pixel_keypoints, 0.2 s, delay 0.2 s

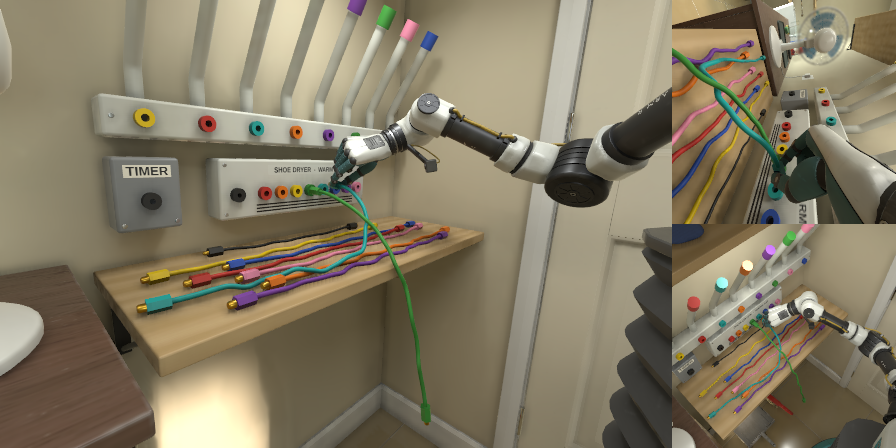R 6 -96 747, -60 59 55, -69 -4 -72, 2, tips 18 35 124, 16 61 125, 7 45 62, -10 43 56, -22 42 51. Base. Camera 979, 3 -98 -20

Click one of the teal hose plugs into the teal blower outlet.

R535382506503438500498437507t497520492i504477491m500501499r500500500l500501499 B500500500
